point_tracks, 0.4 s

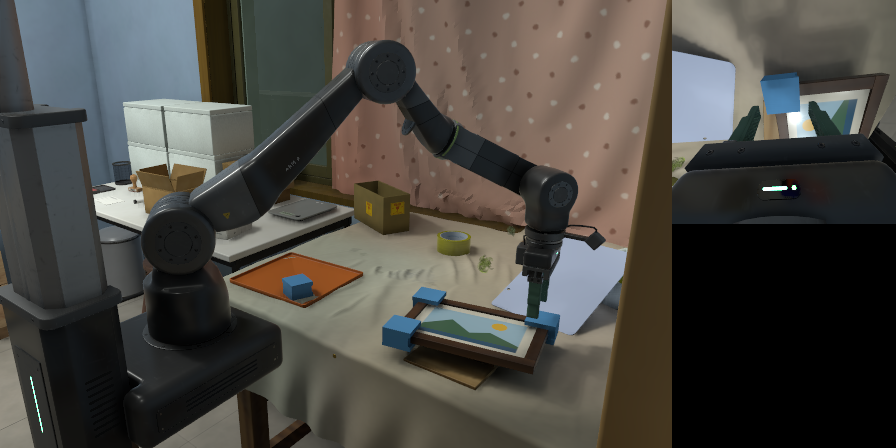R 386 151 1040, 2 95 31, -51 28 -81, 70. Base. Camera 572, -2 -95 -31
0: (542.6, 243.1, 1.003)
1: (541.2, 293.0, 1.077)
2: (531.4, 311.5, 1.004)
base: (0.000, 0.000, 0.000)

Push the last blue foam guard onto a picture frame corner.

0: (485.5, 225.8, 1.047)
1: (489.7, 275.6, 1.118)
2: (472.2, 290.9, 1.049)
